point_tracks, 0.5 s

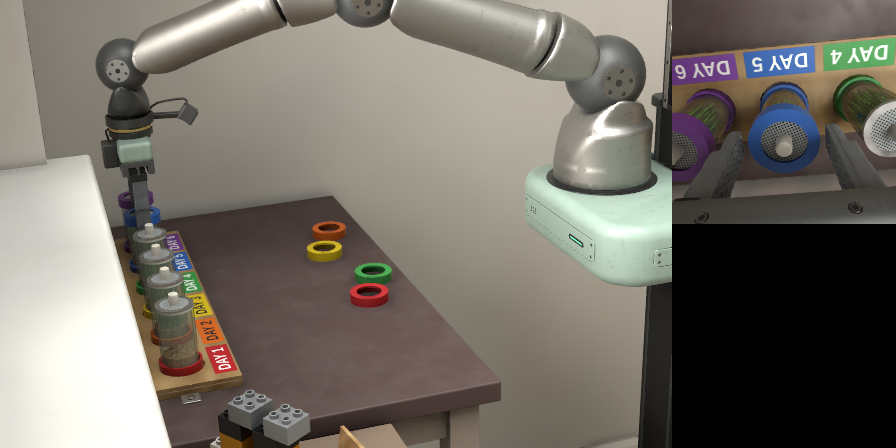R -294 -19 1647, 5 93 36, 27 33 -90, 65. Camera 659, -5 -93 -36
0: (130.4, 133.6, 1.604)
1: (136.6, 201.4, 1.685)
2: (142.9, 219.4, 1.609)

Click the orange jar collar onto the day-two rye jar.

0: (173.4, 113.8, 1.625)
1: (177.3, 181.4, 1.708)
2: (185.9, 199.1, 1.627)
